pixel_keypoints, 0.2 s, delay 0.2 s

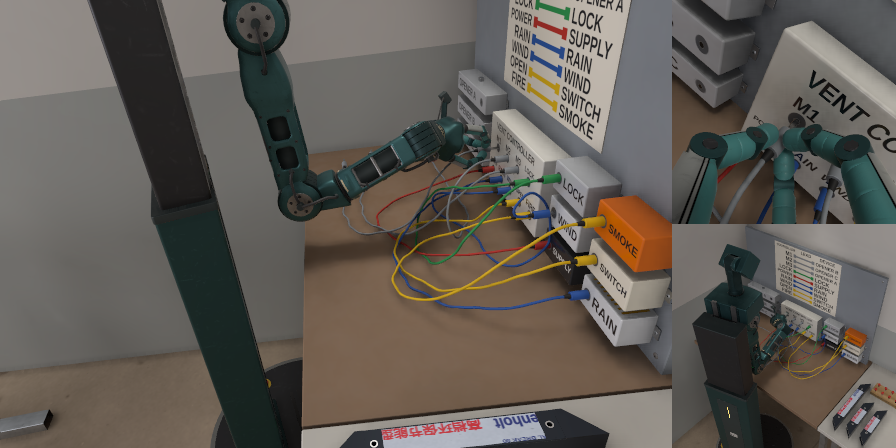R 337 -179 1110, 86 8 50, 40 49 -77, 9, tips 0 -14 153, 7 4 149, -14 8 152. Base. Camera 605, -11 -85 -52

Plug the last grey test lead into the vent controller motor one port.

R609370500644380497650385503t500511495i494496496m514493493 B500500500
